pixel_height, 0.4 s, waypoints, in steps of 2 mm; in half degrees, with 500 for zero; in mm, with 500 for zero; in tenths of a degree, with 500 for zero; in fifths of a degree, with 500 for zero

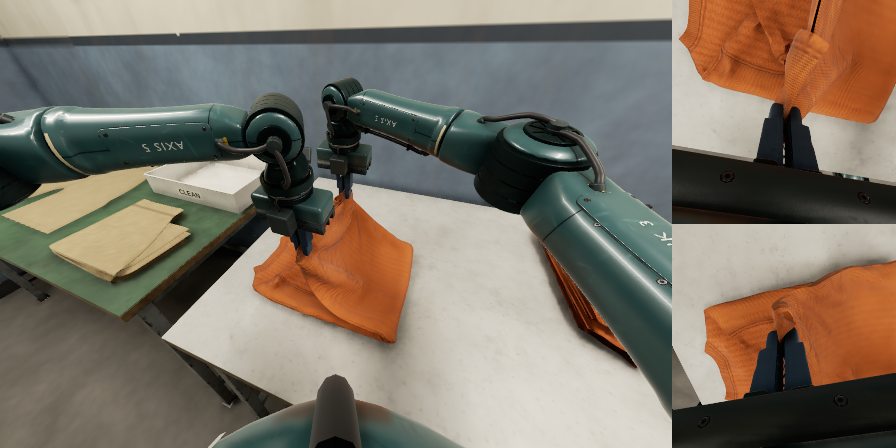R 22 278 484, 5 99 13, 93 0 -35, 4. L -58 277 290, 4 99 13, 93 1 -36, 4. Base. Head 0 38. Camera 1251, 0 61 79, 100 0 0

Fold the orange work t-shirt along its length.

R367193486499507499496 L328246487500506500496 B501518533
